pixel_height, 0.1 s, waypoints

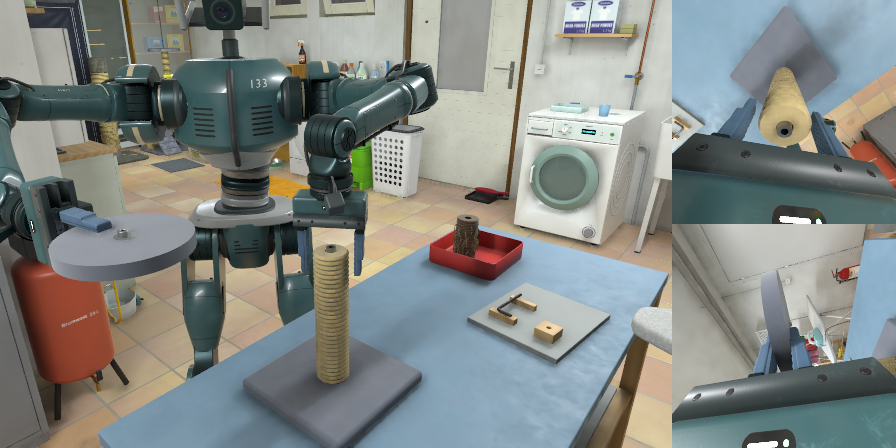R -292 230 562, 85 0 -52, 0 100 0, 18. L -11 350 719, 0 100 0, -99 0 15, 74. Base. Camera 587, 0 36 93, 100 1 0

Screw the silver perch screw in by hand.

R107235354500500500482 L330246269500460500500 B500501500
